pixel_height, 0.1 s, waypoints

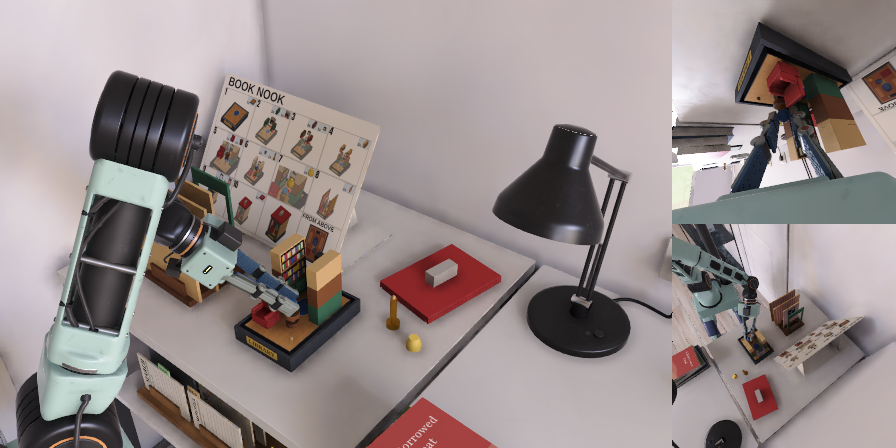R -103 729 849, 71 70 5, -7 0 100, 20. Base. Camera 817, -2 57 82, 100 3 0

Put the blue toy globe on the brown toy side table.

R284297088500500500480 B500500500
